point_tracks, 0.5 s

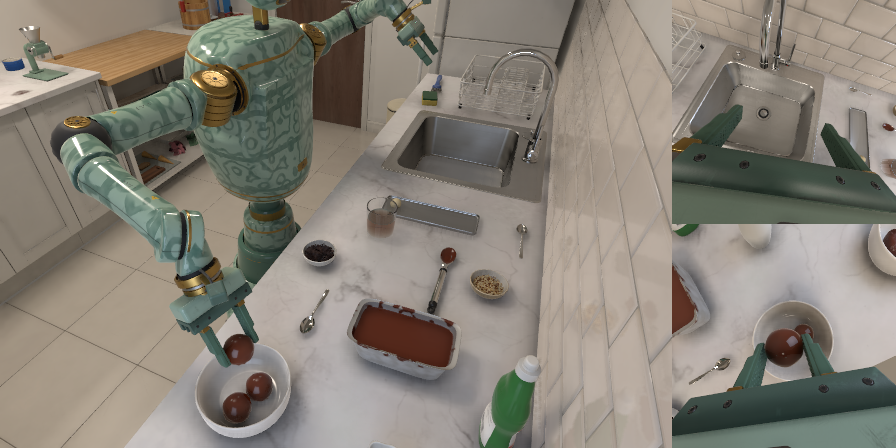R -161 201 676, 34 88 33, -64 47 -61, 49. L 298 -529 1298, 67 70 25, -33 59 -74, 110. Base. Camera 716, 0 -79 -62
0: (204.0, 284.8, 0.636)
1: (252.5, 332.6, 0.697)
2: (219.7, 360.1, 0.655)
10: (405.8, 23.1, 1.268)
11: (426.4, 60.5, 1.250)
12: (432.9, 48.8, 1.347)
base: (0.000, 0.000, 0.000)

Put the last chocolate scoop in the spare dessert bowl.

0: (201.3, 286.4, 0.632)
1: (249.5, 335.0, 0.692)
2: (217.1, 361.6, 0.651)
10: (406.0, 23.1, 1.268)
11: (426.6, 60.5, 1.250)
12: (433.1, 48.8, 1.347)
